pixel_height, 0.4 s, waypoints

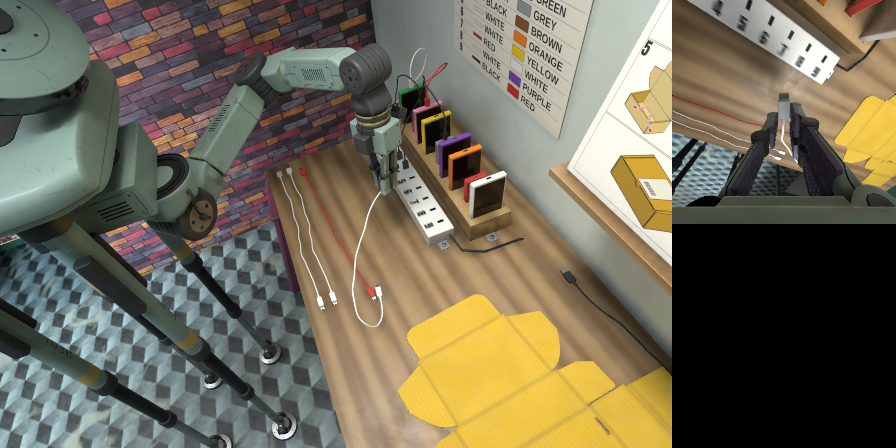R -27 627 634, 1 99 -12, 72 -9 -68, 15. Base. Camera 798, -16 75 64, 98 20 0

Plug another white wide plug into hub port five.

R386197075514557497496 B500500500
